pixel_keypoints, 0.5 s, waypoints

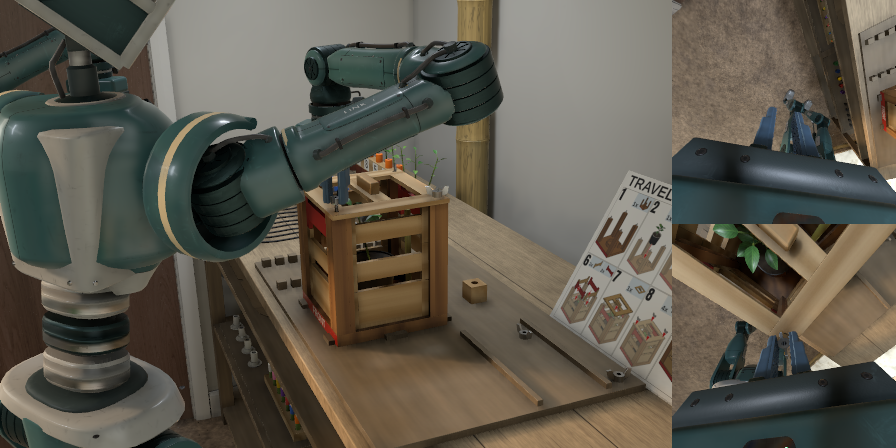R -1 -46 1212, 5 94 33, 93 8 -37, 16. L -456 -167 1469, 5 94 32, 94 7 -33, 22. Base. Camera 638, -4 -94 -33

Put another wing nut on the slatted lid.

R495356502494463500505464504 L261281500 B500500500
